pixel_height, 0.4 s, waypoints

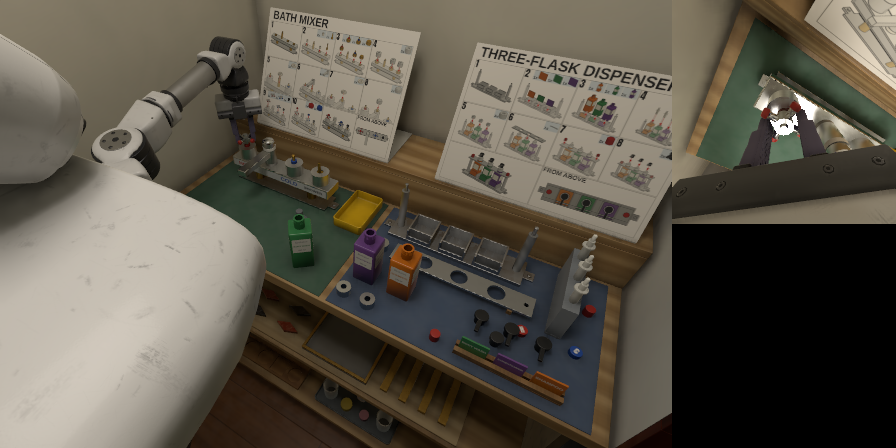R -254 548 913, 1 100 1, 97 -1 24, 30. Camera 676, -1 69 72, 100 1 0

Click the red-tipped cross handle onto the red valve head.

R245139119500500500489
